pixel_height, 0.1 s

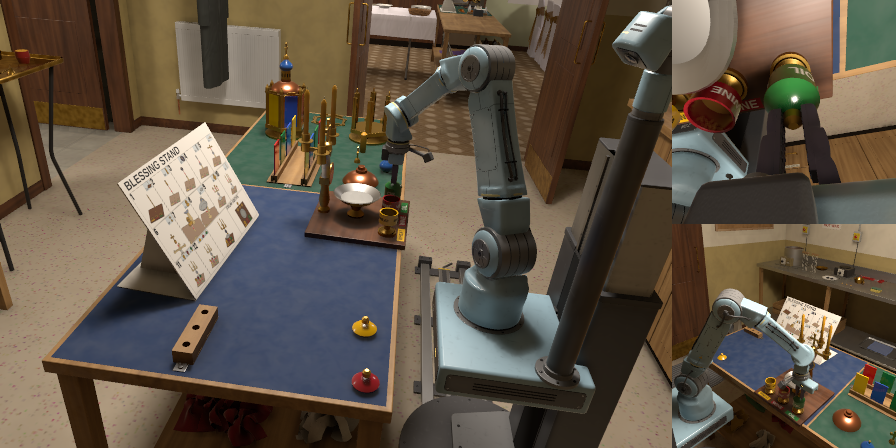R 206 618 1422, 1 100 0, 17 0 99, 14. Base. Camera 731, 3 48 88, 100 -6 0

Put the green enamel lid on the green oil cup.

R393178112500500500517 B500500500
